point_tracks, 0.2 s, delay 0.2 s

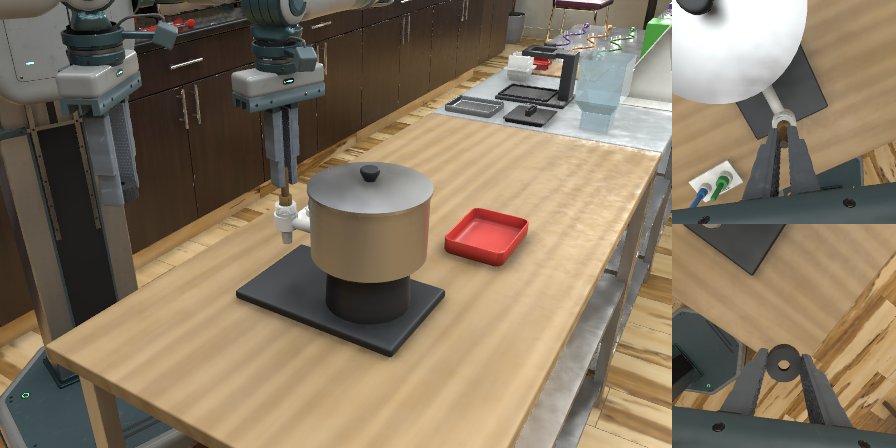R -281 -47 834, 1 89 46, -9 46 -88, 41. L -79 -72 972, 1 89 46, -78 30 -55, 10. Base. Camera 568, -1 -89 -46
0: (103.6, 97.1, 0.778)
1: (128.5, 177.9, 0.860)
2: (110.3, 196.9, 0.807)
10: (278.9, 98.6, 0.916)
11: (274.8, 178.2, 0.963)
12: (291.2, 173.0, 0.980)
base: (0.000, 0.000, 0.000)

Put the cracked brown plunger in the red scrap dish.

0: (103.0, 97.0, 0.778)
1: (126.6, 179.2, 0.856)
2: (111.3, 195.2, 0.811)
10: (311.7, 73.9, 0.930)
11: (309.1, 152.9, 0.980)
12: (319.0, 149.6, 0.992)
